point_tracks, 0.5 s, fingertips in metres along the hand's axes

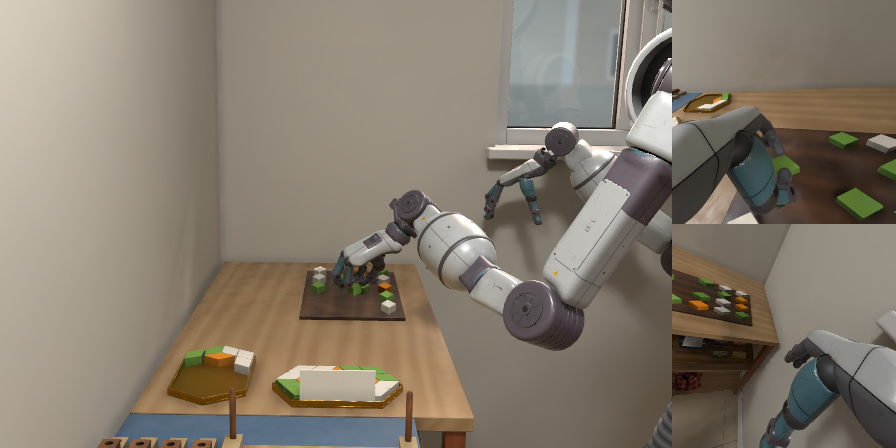R 497 -22 2057, -1 98 20, -83 -12 55, 119, tips 21 -14 152, 30 130 154, 6 130 155. L 43 156 1795, -18 84 52, 89 -9 44, 12, tips 25 -34 134, 27 -78 136, 9 -55 82. Base. Camera 1384, 1 -98 -20
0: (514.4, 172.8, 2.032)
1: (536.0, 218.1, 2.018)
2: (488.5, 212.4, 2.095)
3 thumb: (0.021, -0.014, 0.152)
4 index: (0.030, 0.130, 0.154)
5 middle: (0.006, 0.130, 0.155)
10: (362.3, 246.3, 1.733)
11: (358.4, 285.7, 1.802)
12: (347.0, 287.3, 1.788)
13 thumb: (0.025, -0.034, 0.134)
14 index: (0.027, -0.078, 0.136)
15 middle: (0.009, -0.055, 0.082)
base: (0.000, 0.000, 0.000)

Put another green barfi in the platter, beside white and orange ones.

0: (514.4, 172.7, 2.031)
1: (536.1, 218.0, 2.017)
2: (488.6, 212.2, 2.094)
10: (323.0, 259.9, 1.600)
11: (321.0, 302.0, 1.667)
12: (312.6, 302.8, 1.661)
13 thumb: (0.025, -0.042, 0.130)
14 index: (0.028, -0.070, 0.132)
15 middle: (0.009, -0.055, 0.079)
